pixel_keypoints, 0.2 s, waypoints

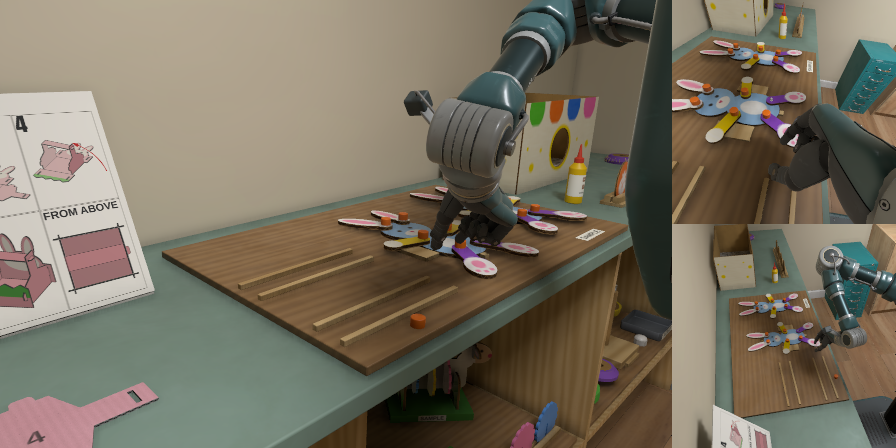R 160 20 737, -29 70 65, 83 -16 54, 17, tips 15 24 125, 15 69 125, 6 43 74, -10 40 66, -21 39 59. Base. Camera 312, 1 -95 -30

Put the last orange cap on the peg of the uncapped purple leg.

R648440428592549428614539436t500500500i500499500m500500500r500500500l500500500 B500500500
